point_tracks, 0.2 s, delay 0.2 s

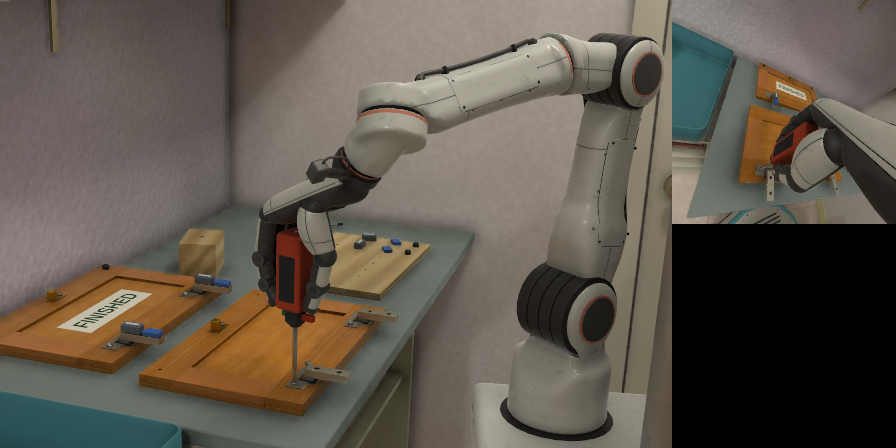R -57 97 1298, -5 97 25, -73 -20 65, 36, tips 17 39 176, 31 94 178, 6 98 179, -18 90 173, -39 93 155. Camera 1391, 3 -96 -26
0: (296.7, 208.9, 1.268)
1: (307.9, 300.1, 1.280)
2: (278.8, 289.7, 1.316)
3: (0.017, 0.039, 0.176)
4: (0.031, 0.094, 0.178)
5: (0.006, 0.098, 0.179)
6: (-0.018, 0.090, 0.173)
7: (-0.039, 0.093, 0.155)

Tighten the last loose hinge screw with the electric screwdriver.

0: (296.6, 204.4, 1.267)
1: (304.7, 294.1, 1.284)
2: (282.6, 287.0, 1.309)
3: (0.022, 0.075, 0.164)
4: (0.029, 0.073, 0.172)
5: (0.006, 0.085, 0.175)
